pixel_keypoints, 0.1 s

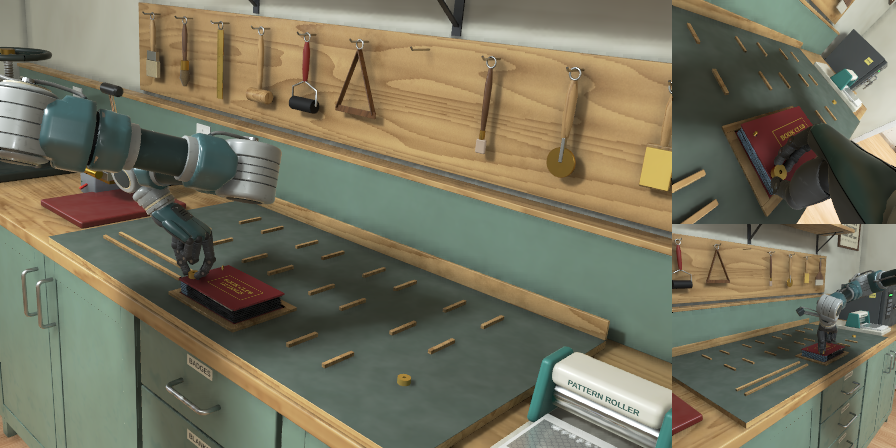R -281 90 1417, -4 95 32, 96 12 -24, 13, tips 16 33 124, 24 62 125, 6 62 125, -10 43 56, -22 42 51. Base. Camera 612, 6 -95 -31

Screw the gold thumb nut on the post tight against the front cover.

R355479500352565499362567501t500502499i500498499m500498499r499500500l500500500 B500500500
